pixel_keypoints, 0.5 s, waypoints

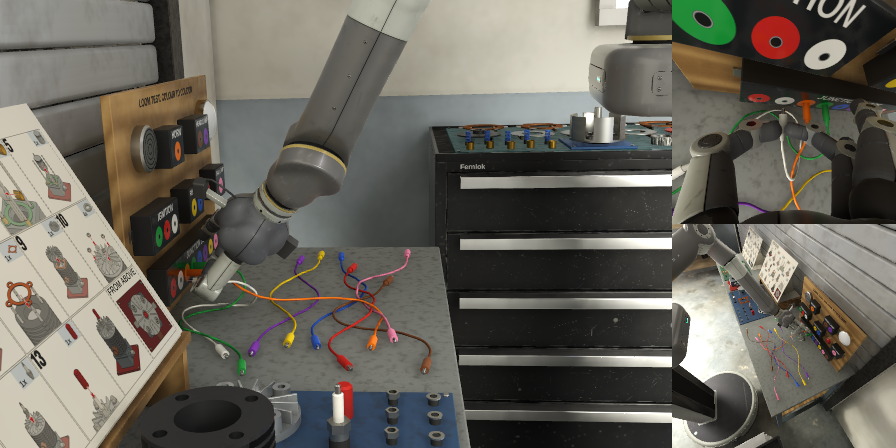R -194 82 1124, -60 60 53, 16 -56 81, 2, tips 0 -15 159, 30 95 177, 0 11 162, -30 96 176. Base. Camera 411, -3 -97 -24

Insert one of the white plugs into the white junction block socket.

R409509502364585503368575500t500523482i500500500m500464468r500500500 B500500500
